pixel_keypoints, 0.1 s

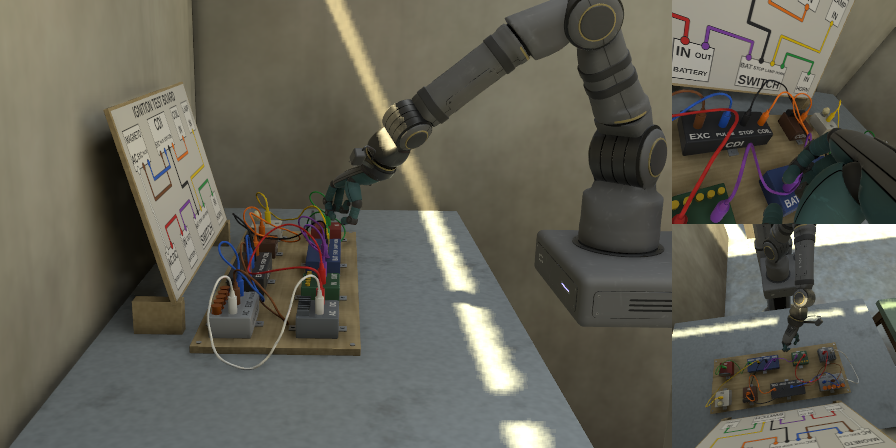R 4 0 1312, -21 97 13, -56 -23 80, 12, tips 14 22 91, 15 57 91, 6 36 62. Base. Camera 470, 1 -97 -26

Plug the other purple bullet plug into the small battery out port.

R519368497509474497499468497t500500500i500501500m500500500 B500500500
